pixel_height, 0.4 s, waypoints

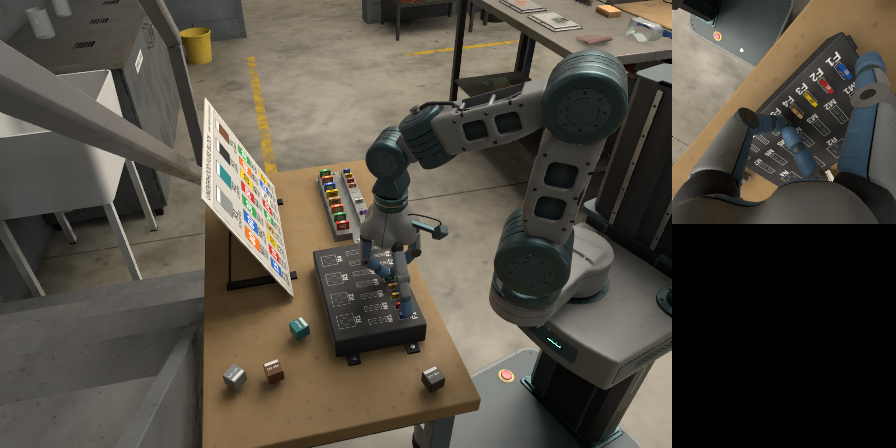R 72 672 702, 0 100 0, -98 0 -20, 1, tips 0 -11 155, 113 0 147, 0 9 155, -113 0 147. Base. Camera 745, -3 62 79, 100 5 0

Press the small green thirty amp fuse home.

R380240094500500500525t500488502i510500493m500512502r492500495 B500500500
